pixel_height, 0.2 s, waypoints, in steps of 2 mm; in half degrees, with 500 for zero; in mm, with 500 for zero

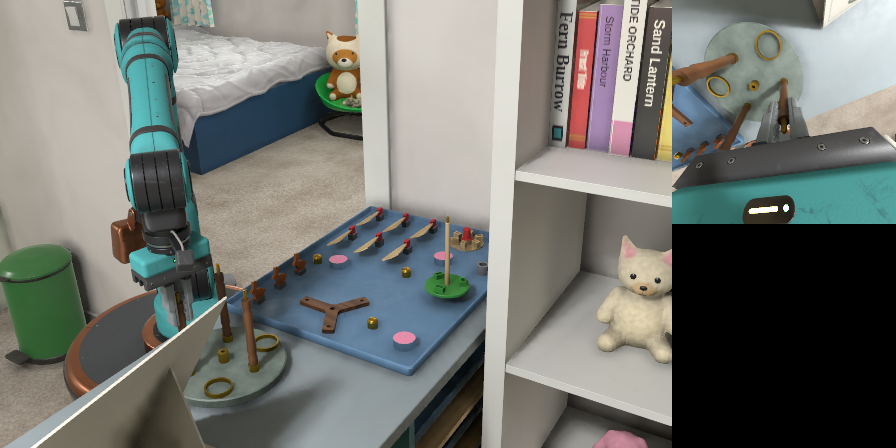R -274 585 965, -1 100 1, -76 0 -66, 14. Camera 1494, -2 42 91, 100 6 0

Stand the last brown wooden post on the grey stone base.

R179313455499533500486
